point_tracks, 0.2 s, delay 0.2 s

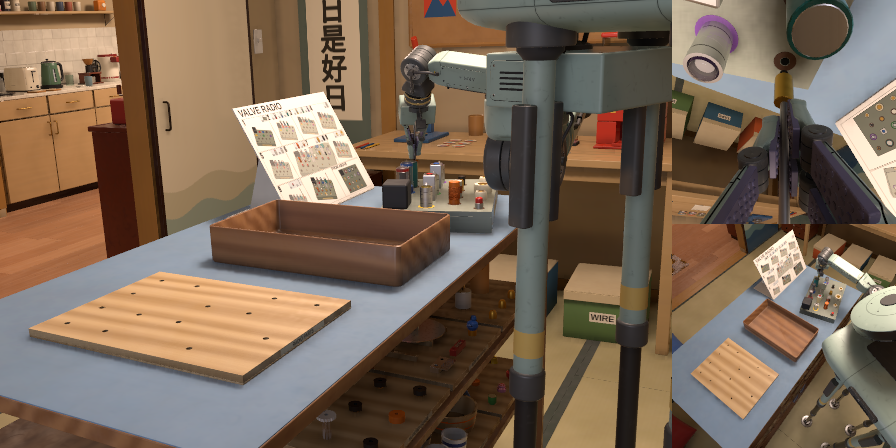R 197 -189 1912, 3 71 70, -100 4 -1, 5. Base. Camera 439, -4 -97 -25
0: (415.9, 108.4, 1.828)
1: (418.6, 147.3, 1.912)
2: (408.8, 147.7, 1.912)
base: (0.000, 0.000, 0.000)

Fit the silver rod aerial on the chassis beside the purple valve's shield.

0: (415.5, 110.7, 1.829)
1: (417.3, 149.5, 1.913)
2: (409.3, 149.8, 1.913)
